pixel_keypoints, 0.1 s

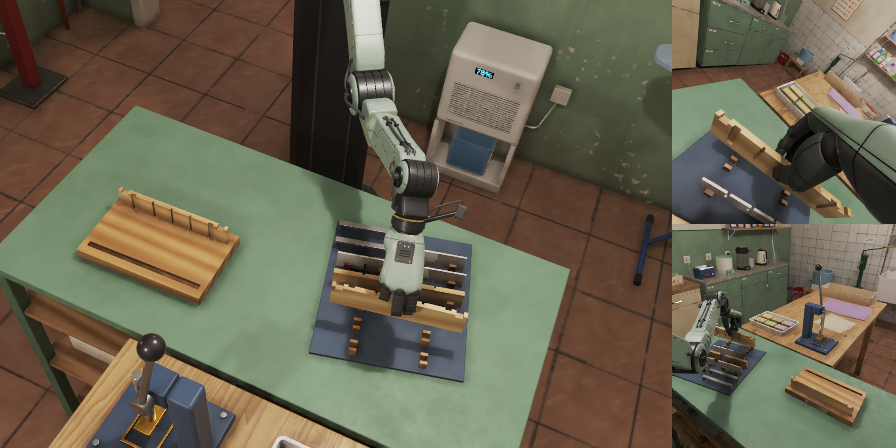R 134 157 1434, -7 63 77, -17 76 -63, 7, tips 20 43 149, 30 70 150, 8 69 150, -13 52 68. Base. Camera 1333, 7 -63 -77

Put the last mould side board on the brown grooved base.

R569560499561606498560618501t501512496i499495498m499494497r500500500 B500500500
